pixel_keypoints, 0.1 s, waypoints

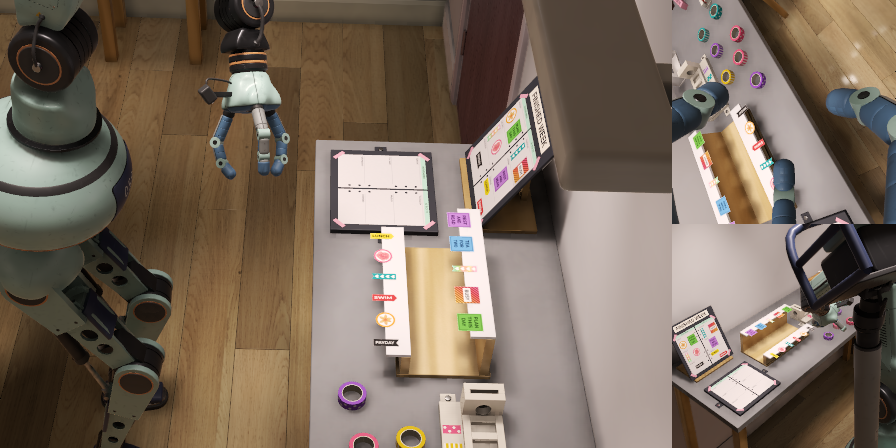R -125 -88 1759, 7 100 3, -29 -1 96, 74, tips 0 -51 146, 36 21 147, -36 21 147. Base. Camera 1467, 4 -71 -70

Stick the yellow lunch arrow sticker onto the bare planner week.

R415306502425420513427416503t500511500i490494500m510494500 B500501500
